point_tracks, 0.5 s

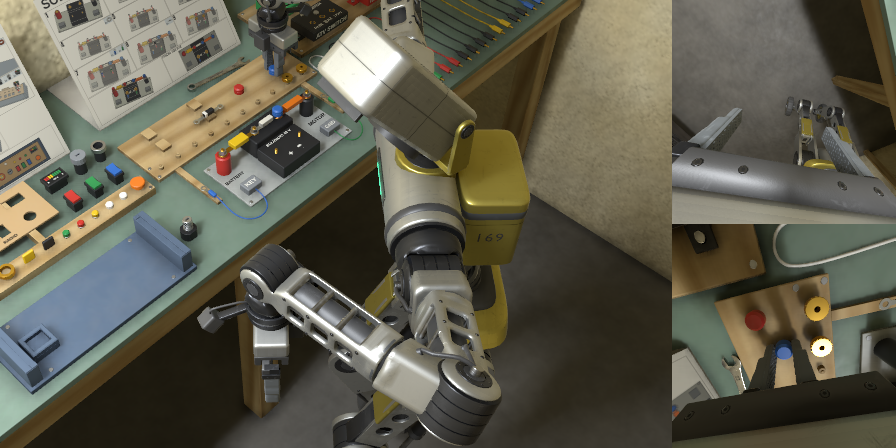R -143 -361 2114, -4 65 76, 74 53 -42, 22. L -94 198 1350, -4 64 76, -5 -77 64, 110. Base. Camera 2279, 4 -64 -76
0: (271.8, 23.8, 2.023)
1: (266.2, 62.1, 2.123)
2: (279.1, 70.5, 2.105)
10: (270.0, 311.4, 1.259)
11: (271.1, 321.0, 1.392)
12: (271.6, 397.2, 1.309)
base: (0.000, 0.000, 0.000)

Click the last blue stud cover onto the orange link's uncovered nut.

0: (287.7, 21.5, 1.946)
1: (284.5, 63.5, 2.041)
2: (291.0, 67.7, 2.033)
10: (270.0, 311.5, 1.259)
11: (271.2, 321.1, 1.392)
12: (271.6, 397.2, 1.309)
